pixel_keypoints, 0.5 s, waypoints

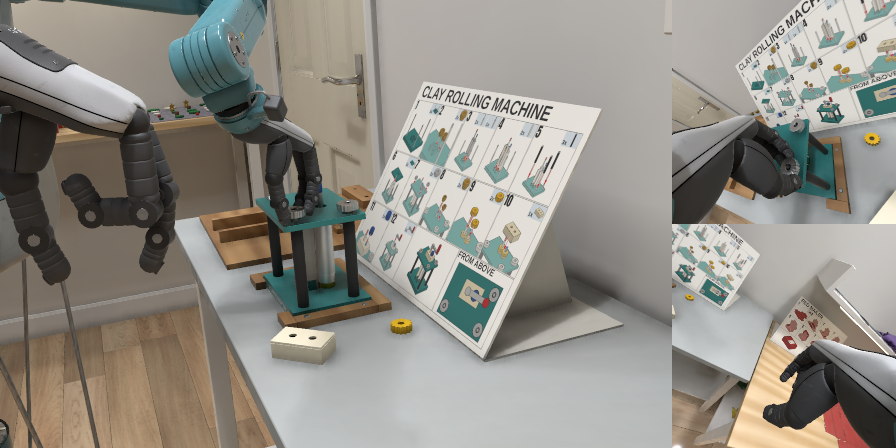R -137 18 420, 8 95 30, 99 -9 4, 24, tips 15 19 125, 15 74 125, 6 43 74. L -54 -20 907, 7 95 29, -53 29 -79, 23, tips 15 -28 125, 24 -66 126, 7 -65 126. Base. Camera 393, -8 -95 -29

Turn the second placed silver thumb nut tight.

R229233501227549501309538502t500500500m500501500 L449335502448478517467473486t501485496i499509498m499507497 B500500500
